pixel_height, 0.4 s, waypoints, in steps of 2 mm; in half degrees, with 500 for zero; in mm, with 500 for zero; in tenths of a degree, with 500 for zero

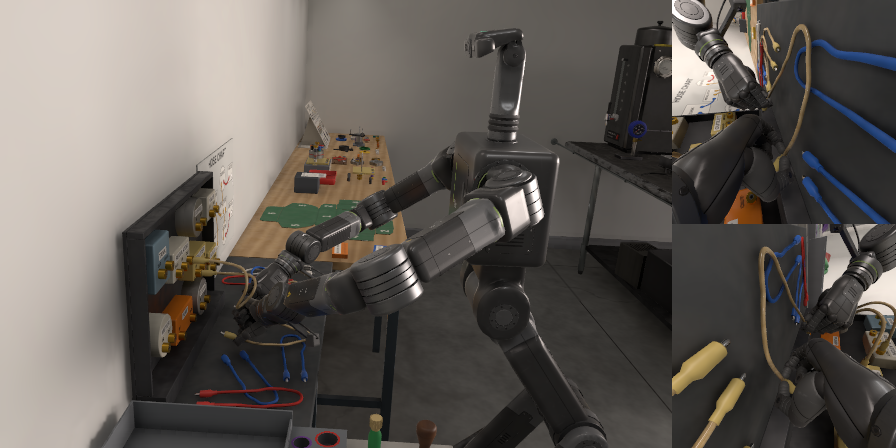R -195 667 1376, -72 69 3, -4 0 -100, 0, tips 16 36 106, 19 53 109, 6 45 63, -10 43 55, -22 42 51. L -199 660 1226, -72 70 3, -4 0 -100, 0, tips 17 -37 107, 19 -55 108, 6 -45 63, -11 -43 56, -22 -42 51. Base. Camera 1513, 1 29 96, 100 -4 0

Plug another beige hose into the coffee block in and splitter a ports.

R245317416500500500501t503515492i503484489m500499500r500500500l501499501 L234339426500500500500t501492496i501507496m500500500r500500500l500500500 B500500500
